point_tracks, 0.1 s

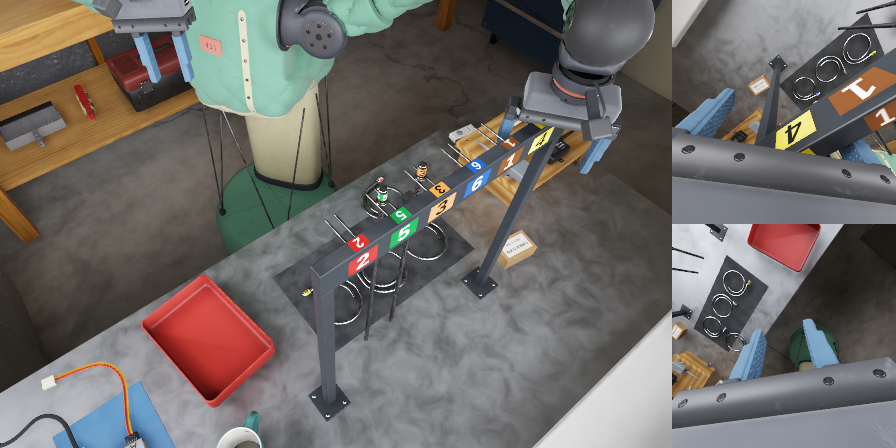R -263 -242 790, 7 74 66, -99 -1 12, 45. L 299 -100 715, 0 57 82, -96 -22 16, 110. Camera 1009, 0 -57 -82
0: (145.7, -7.3, 0.710)
1: (189.7, 71.2, 0.786)
2: (150.9, 72.3, 0.793)
10: (574.6, 87.9, 0.616)
11: (496.4, 144.9, 0.725)
12: (588.8, 162.9, 0.704)

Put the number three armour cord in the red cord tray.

0: (172.4, -5.5, 0.697)
1: (216.7, 75.4, 0.763)
2: (176.0, 80.1, 0.768)
10: (574.4, 87.6, 0.616)
11: (496.2, 144.8, 0.725)
12: (588.7, 162.7, 0.704)
